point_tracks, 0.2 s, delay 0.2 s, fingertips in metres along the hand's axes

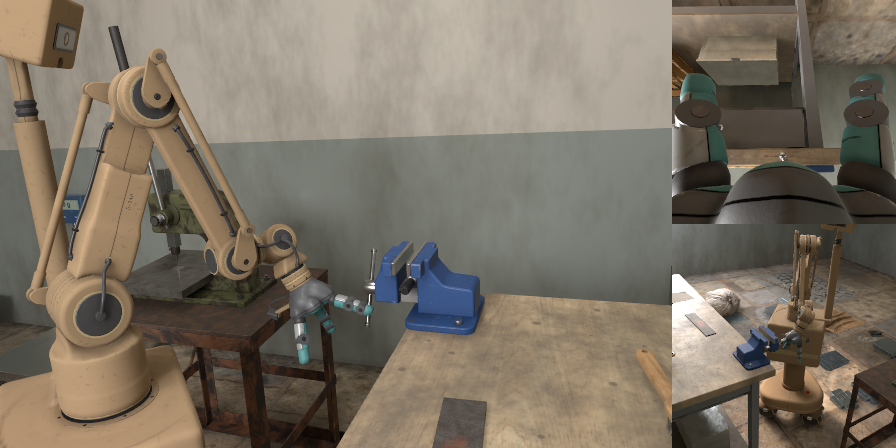R -9 225 1177, 53 85 3, 70 -46 55, 133, tips 0 -80 120, 70 40 120, -87 50 105. Camera 1361, -7 -97 -25
0: (299.6, 283.0, 1.173)
1: (303.6, 353.5, 1.135)
2: (355.6, 311.7, 1.219)
3 thumb: (0.000, -0.080, 0.120)
4 index: (0.070, 0.040, 0.120)
5 middle: (-0.087, 0.050, 0.105)

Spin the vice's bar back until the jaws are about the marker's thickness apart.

0: (316.2, 256.8, 1.241)
1: (319.1, 322.5, 1.204)
2: (367.7, 286.0, 1.288)
3 thumb: (0.000, -0.081, 0.120)
4 index: (0.069, 0.040, 0.120)
5 middle: (-0.085, 0.049, 0.107)
